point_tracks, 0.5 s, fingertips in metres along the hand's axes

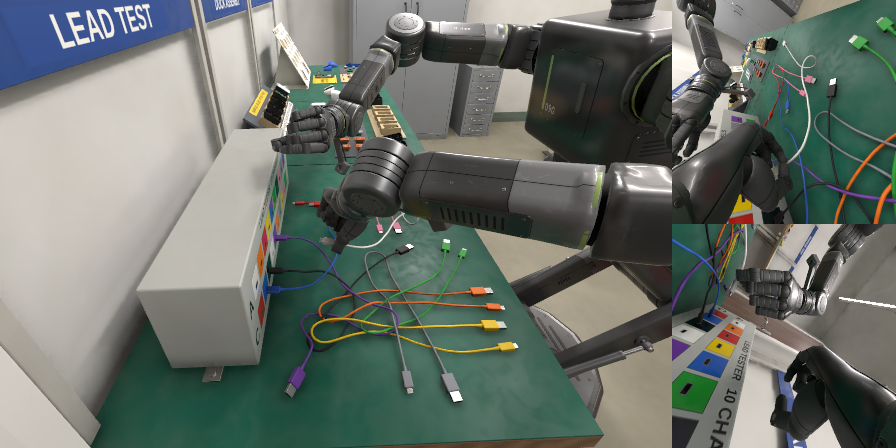R -103 -127 589, -87 29 -39, 47 29 -84, 10, tips 18 29 106, 17 65 108, 6 44 74, -10 40 66, -21 39 60. L -1 37 597, -39 73 56, -11 56 -82, 0, tips 17 -41 107, 19 -53 108, 6 -45 63, -10 -43 56, -22 -42 51. Base. Camera 431, -2 -83 -56
0: (335.7, 134.1, 0.636)
1: (270.6, 146.6, 0.601)
2: (276.3, 148.5, 0.576)
3 thumb: (0.018, 0.029, 0.106)
4 index: (0.017, 0.065, 0.108)
5 middle: (0.006, 0.044, 0.074)
6 ring: (-0.010, 0.040, 0.066)
7 little: (-0.021, 0.039, 0.060)
10: (365.1, 189.3, 0.530)
11: (333.8, 248.4, 0.589)
12: (335.1, 241.2, 0.605)
13 thumb: (0.017, -0.041, 0.107)
14 index: (0.019, -0.053, 0.108)
15 middle: (0.006, -0.045, 0.063)
16 ring: (-0.010, -0.043, 0.056)
17 little: (-0.022, -0.042, 0.051)
base: (0.000, 0.000, 0.000)

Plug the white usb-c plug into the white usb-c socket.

0: (335.1, 135.1, 0.633)
1: (269.4, 146.8, 0.598)
2: (275.0, 148.7, 0.573)
4 index: (0.017, 0.065, 0.107)
10: (342.0, 204.0, 0.565)
11: (310.7, 259.7, 0.615)
12: (311.0, 252.5, 0.632)
13 thumb: (0.020, -0.058, 0.095)
14 index: (0.023, -0.038, 0.097)
15 middle: (0.006, -0.045, 0.064)
